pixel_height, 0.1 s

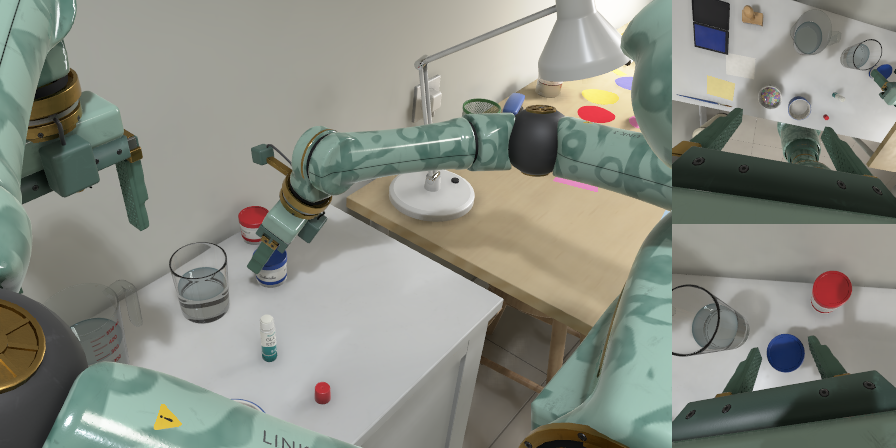R -99 617 750, -43 88 20, 40 -1 91, 66. L -222 351 431, 0 100 0, 68 0 73, 110. Camera 676, 0 60 80, 100 0 0

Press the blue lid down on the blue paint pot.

R268248060500500500500
